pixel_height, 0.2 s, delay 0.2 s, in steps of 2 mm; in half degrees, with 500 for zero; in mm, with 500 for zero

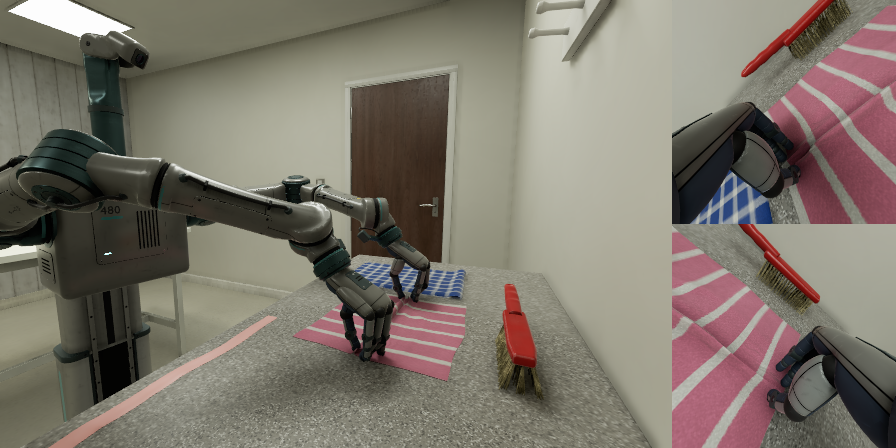R 56 268 480, 0 100 0, 88 0 -47, 18, tips 15 23 122, 21 64 123, 4 48 123, -12 48 119, -28 59 108. L 181 268 714, 0 100 1, -88 0 47, 16, tips 14 -23 121, 21 -59 122, 4 -50 122, -12 -48 120, -27 -50 106. Camera 1193, 0 13 99, 100 0 0

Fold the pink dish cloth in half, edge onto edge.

R369349459500500501482t507550475i499469489m501487492r500501500l501497499 L410297459500500501497t500501500i500506499m500503501r500500500l500500500
